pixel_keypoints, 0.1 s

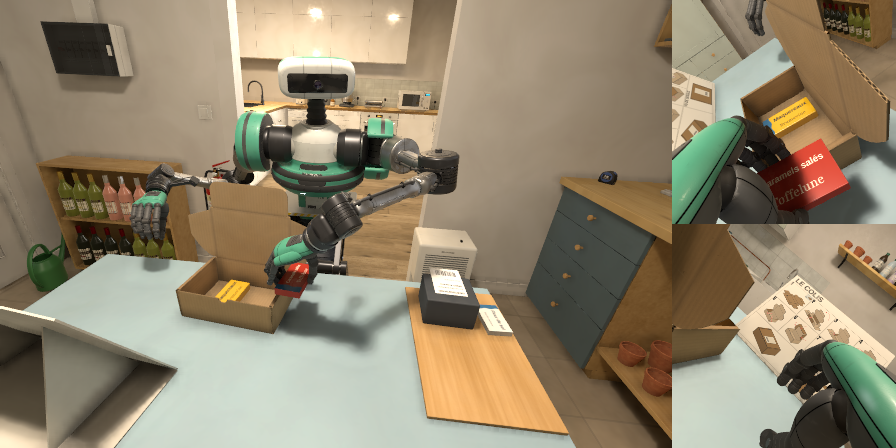R -503 29 873, 8 99 -6, 23 -8 -97, 47, tips 15 16 124, 21 78 125, 4 78 126, -13 78 122, -28 81 109. L -91 117 696, -2 81 59, 97 17 -20, 51, tips 15 -13 124, 21 -79 126, 4 -79 125, -13 -79 122, -28 -89 109. Base. Camera 1341, 4 -90 -43

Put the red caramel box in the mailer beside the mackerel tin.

R321452500326515496319513505t500501500r500500500l500500500 L432506538449571536426564532t500479496i500512499m500507499r500503499l500499500 B500500500
